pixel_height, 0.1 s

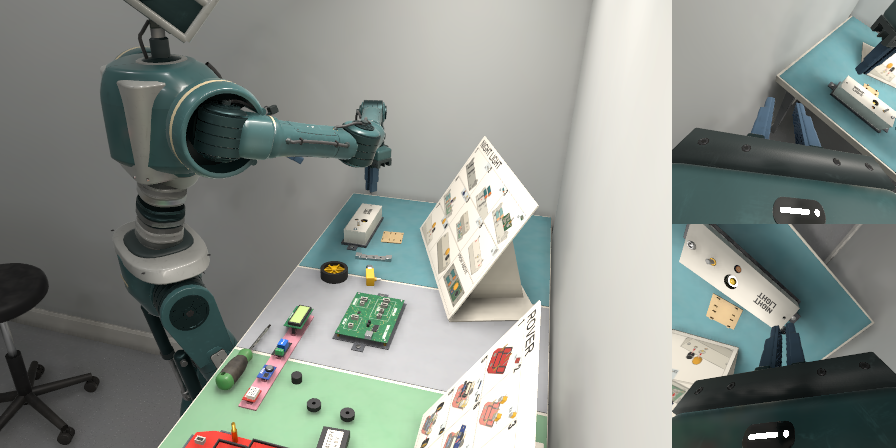R 90 630 1493, -1 100 -1, -57 0 82, 8. L -119 593 1630, 80 57 19, 24 -1 -97, 27. Base. Camera 732, 0 45 89, 100 1 0

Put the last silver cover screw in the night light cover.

R370193080501488500492 L297156139
